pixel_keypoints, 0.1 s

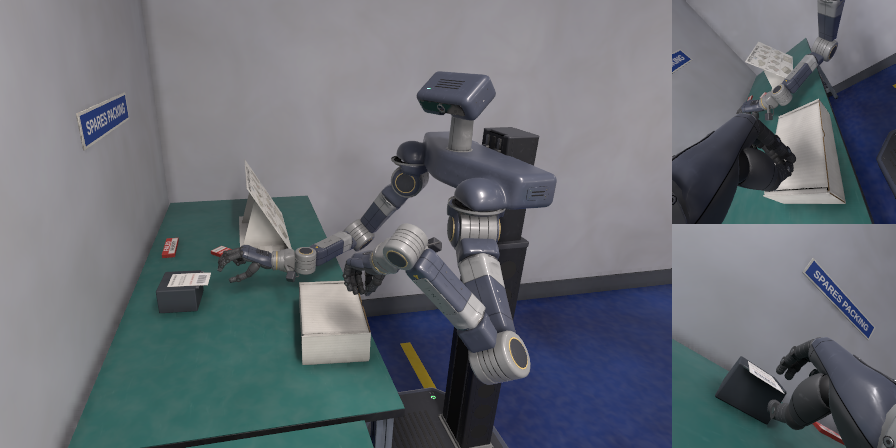R -326 147 1337, -83 55 11, -54 -75 -38, 36, tips 15 21 124, 23 72 126, 6 73 125, -10 40 66, -22 39 60. L 72 153 1041, -11 84 54, 44 53 -73, 0, tips 14 -43 123, 22 -51 126, 4 -51 125, -13 -51 121, -28 -53 109. Base. Camera 1552, 1 -93 -38

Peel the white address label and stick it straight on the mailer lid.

R417543498390586499378563497t500500500i500500500m500500500r500500500l500500500 L538535500t500497500i500502499m500500500r500500500l500500500 B500500500
